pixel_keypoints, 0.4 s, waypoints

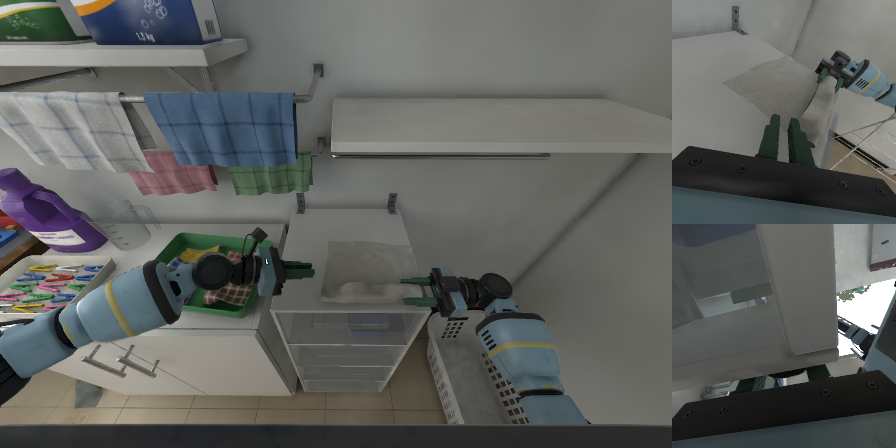R 177 168 558, -100 0 0, 0 68 -73, 41. L -70 115 558, 86 10 50, 37 54 -76, 13. Base. Head 0 43. Camera 1398, 0 -73 -68

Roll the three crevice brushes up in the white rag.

R617599500567585494572613507 B500500500 E499500
